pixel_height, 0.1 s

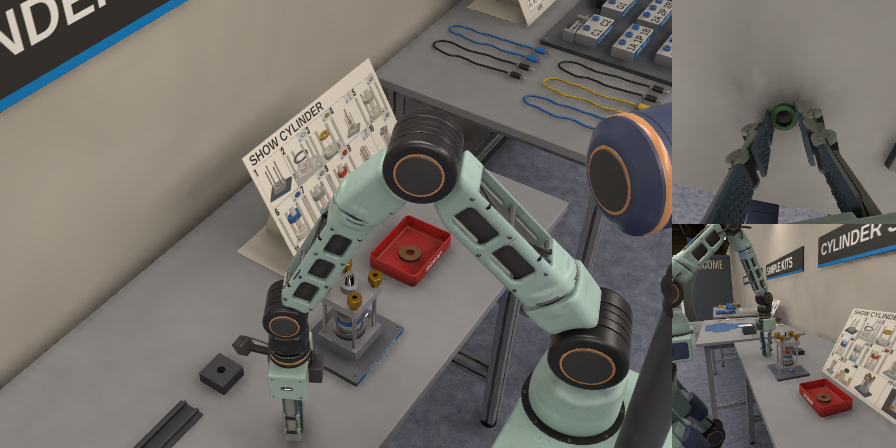R -80 1260 888, 0 100 0, 9 0 100, 27. Camera 1289, -1 67 74, 100 1 0

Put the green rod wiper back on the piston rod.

R295408055500502500492
